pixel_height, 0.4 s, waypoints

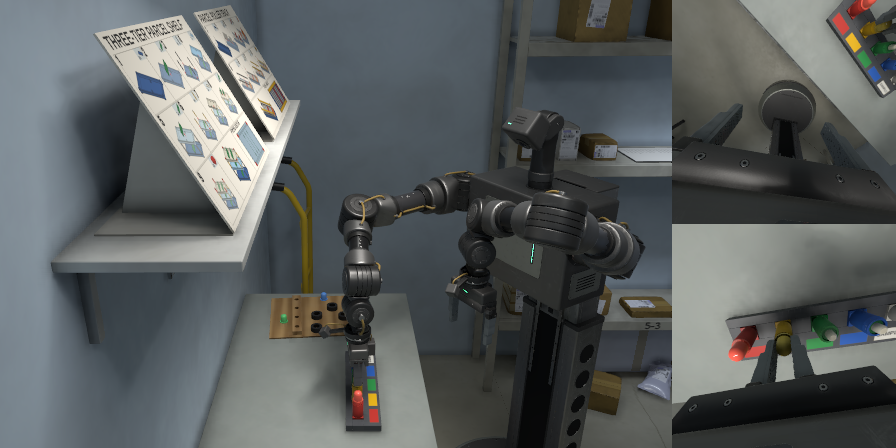R 49 968 1318, 0 100 0, -6 0 100, 20. L 316 774 1249, 0 100 0, -50 0 87, 110. Base. Camera 1060, 0 37 93, 100 1 0

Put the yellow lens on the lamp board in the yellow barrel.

R356378089500500500517 L469327286 B500500500
